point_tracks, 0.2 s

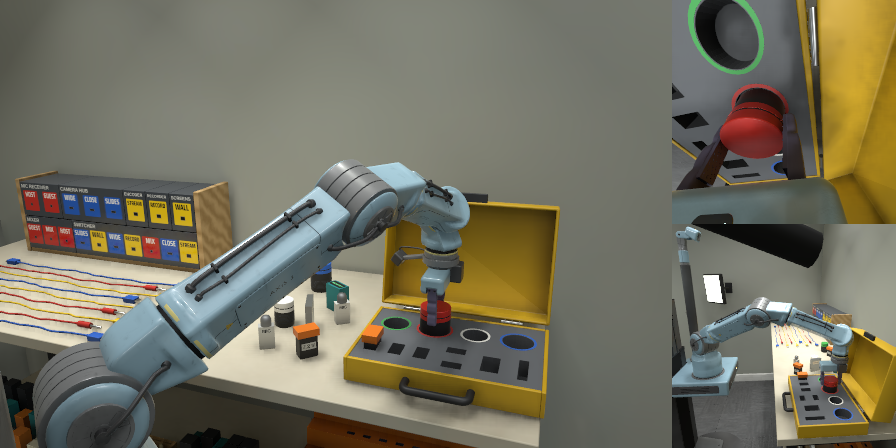R 206 163 1093, 2 96 27, 38 -26 89, 58. Base. Camera 544, -2 -96 -27
0: (440.3, 247.6, 1.061)
1: (433.8, 312.7, 1.058)
2: (442.1, 297.4, 1.128)
base: (0.000, 0.000, 0.000)

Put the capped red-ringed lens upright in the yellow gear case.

0: (440.3, 247.6, 1.061)
1: (433.1, 314.1, 1.052)
2: (442.8, 296.2, 1.134)
